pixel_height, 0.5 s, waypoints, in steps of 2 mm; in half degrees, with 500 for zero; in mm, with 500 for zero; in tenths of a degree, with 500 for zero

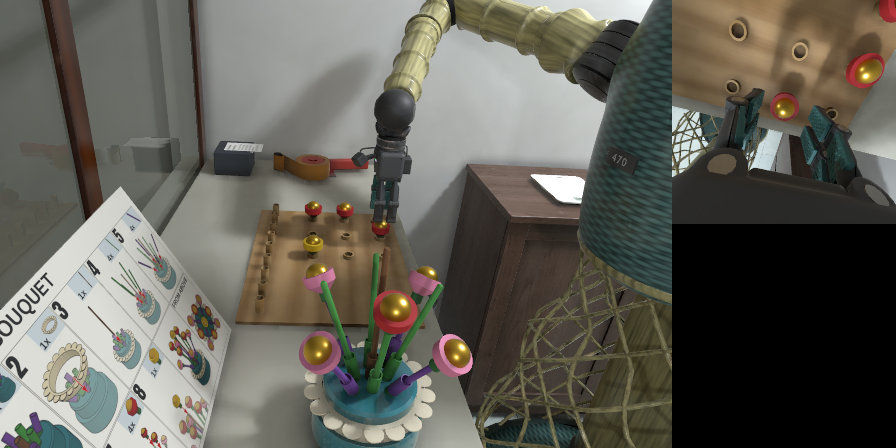R 138 455 991, 0 100 0, -3 0 100, 60. Base. Camera 1324, 3 45 89, 100 -6 0

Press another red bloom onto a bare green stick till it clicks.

R380225412499500500500 B500500500
